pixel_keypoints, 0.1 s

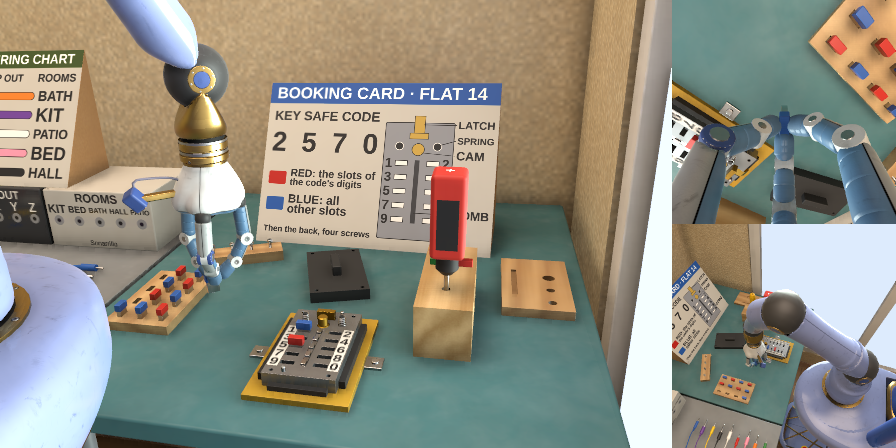R -157 61 819, 2 93 36, 4 -36 93, 5, tips 0 -11 146, 10 6 146, -7 4 144. Base. Camera 1197, -4 -93 -36

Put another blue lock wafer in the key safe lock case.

R399443471404582475410572469t500509496i491492494m506497497
